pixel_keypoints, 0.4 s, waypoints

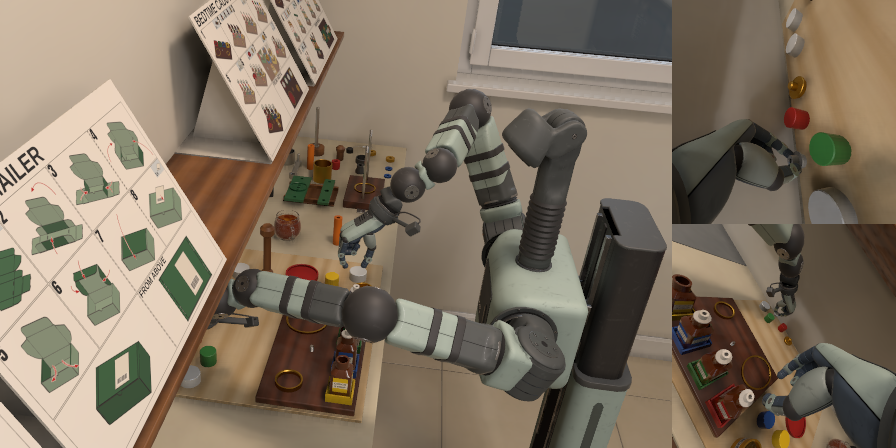R 38 82 1441, -6 86 50, -99 1 -14, 15, tips 13 20 104, 13 58 105, 5 37 62, -8 34 55. L -301 245 1388, -31 88 35, 48 47 -74, 2, tips 13 -29 104, 14 -50 105, 6 -37 58, -8 -34 52. Base. Camera 977, 6 -86 -51

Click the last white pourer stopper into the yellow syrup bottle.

R522482500528557500508558499t500500500i500500500m500500500r500500500 L394587466378668470376660468t501490497i501511496m500500497r500500498 B500500500
